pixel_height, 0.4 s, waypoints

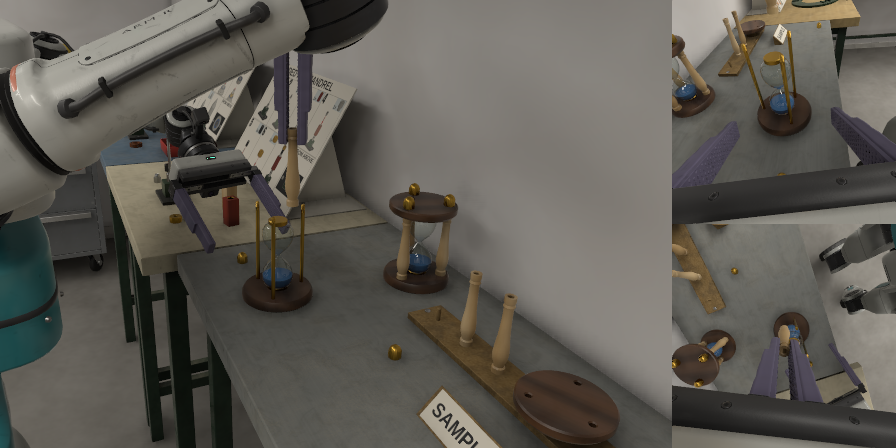R -49 184 752, 1 100 0, -100 1 7, 13. L -127 378 861, 54 50 -67, -78 0 -62, 128. Base. Camera 453, 2 38 92, 100 -4 0

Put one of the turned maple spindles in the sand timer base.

R273137262500500501487 L247233074 B500500500
